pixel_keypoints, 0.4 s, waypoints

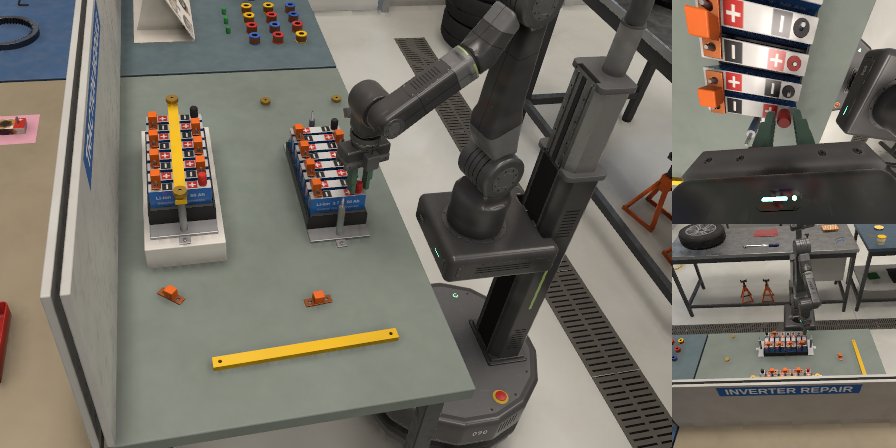R 52 -89 1509, -9 72 69, 88 -27 39, 25. Base. Camera 1067, 8 -73 -68

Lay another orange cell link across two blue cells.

R527373496512440495532432497 B500500500
